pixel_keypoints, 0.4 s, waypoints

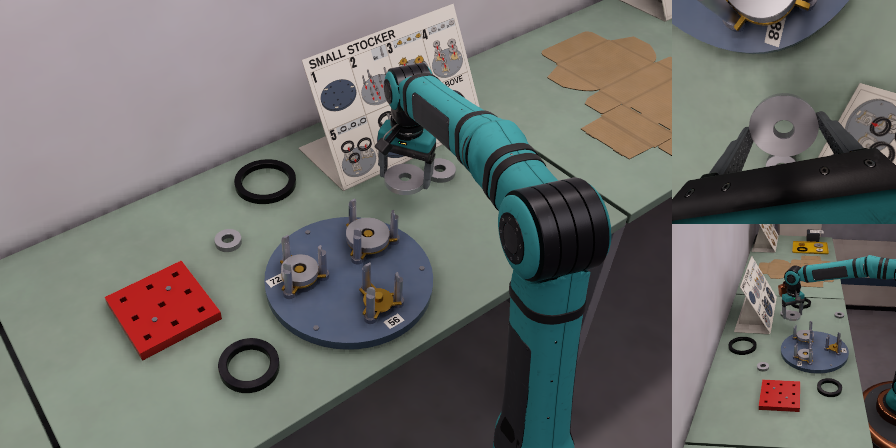R 147 -102 1572, 3 72 70, -90 -28 32, 87. Camera 1899, -2 -72 -69

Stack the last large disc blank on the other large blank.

R553332419574416423529397423
